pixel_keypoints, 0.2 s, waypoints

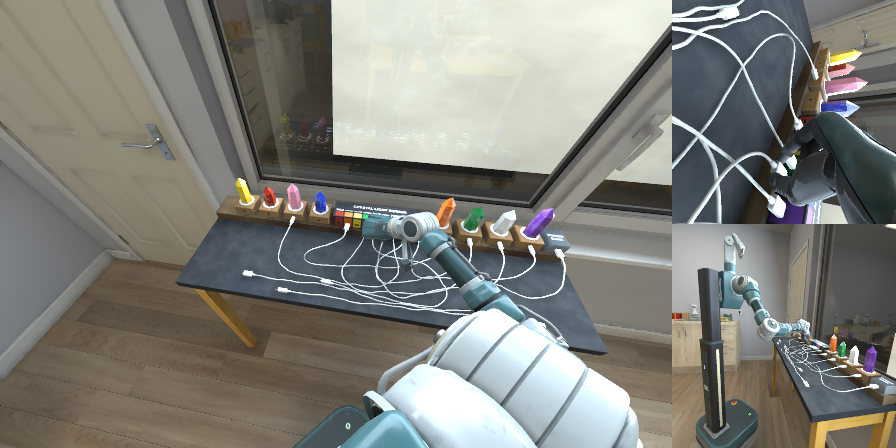R 125 40 813, 10 17 98, -98 -14 12, 5, tips 15 33 124, 16 60 126, 7 45 64, -10 42 57, -22 41 52. Base. Head -35 48. Camera 695, 0 -67 -75

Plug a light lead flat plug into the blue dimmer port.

R540507505540514506535513504t501507498i501492498m500500500r500500500l500500500 B500500500
